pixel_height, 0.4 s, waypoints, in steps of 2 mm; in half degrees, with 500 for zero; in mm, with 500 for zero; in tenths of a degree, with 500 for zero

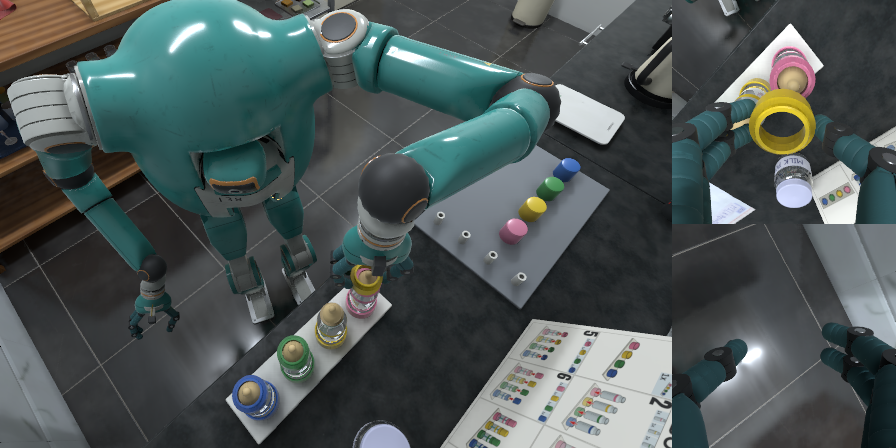R -505 1071 264, -20 86 -47, -90 -34 -25, 61, tips 0 -39 145, 12 39 146, -12 39 146. L 66 525 216, -1 100 0, 100 1 -2, 44, tips 0 30 145, 12 -30 146, -12 -30 146. Base. Camera 1536, 3 86 51, 100 -3 0

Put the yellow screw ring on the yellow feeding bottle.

R154329233500500500499t500500500i500500500m500500500 L333299502500469500485t500482495i500515496m500515497
